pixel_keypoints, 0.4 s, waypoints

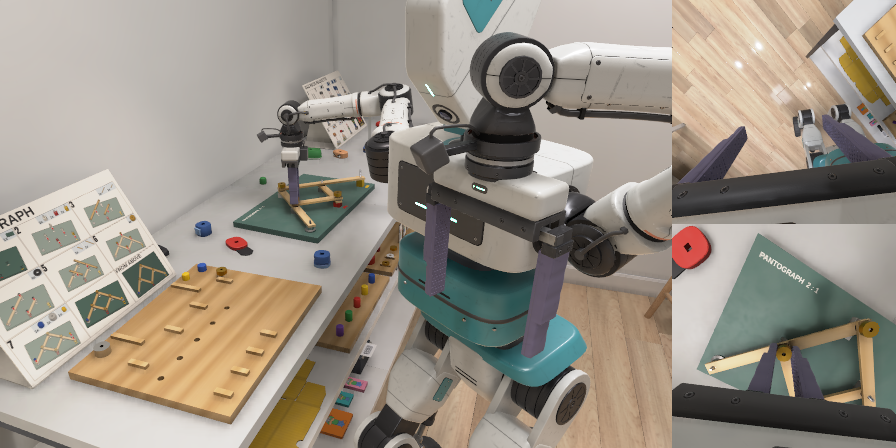R -125 -79 1562, 2 90 43, 4 -43 90, 24. L 160 96 573, 2 90 43, -57 -34 74, 128. Base. Camera 1442, -2 -90 -43

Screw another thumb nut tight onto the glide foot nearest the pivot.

R456404500455461510461458491 L654481500 B500500500
